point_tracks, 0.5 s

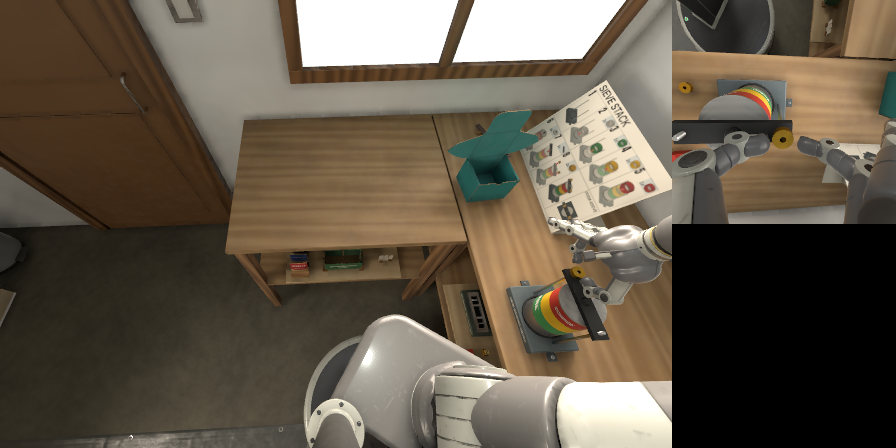R 574 111 695, -1 40 91, -3 -91 40, 32, tips 0 -29 157, 30 125 157, 0 26 160, -30 119 162. Base. Camera 874, 0 -48 -88
0: (624.7, 254.4, 0.585)
1: (582.7, 281.1, 0.685)
2: (574.7, 259.3, 0.706)
3: (0.000, -0.029, 0.157)
4: (0.030, 0.125, 0.157)
5: (0.000, 0.026, 0.160)
6: (-0.030, 0.119, 0.162)
base: (0.000, 0.000, 0.000)

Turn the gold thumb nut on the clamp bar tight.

0: (627.1, 252.5, 0.588)
1: (589.1, 276.2, 0.691)
2: (567.0, 264.9, 0.699)
6: (-0.030, 0.122, 0.159)
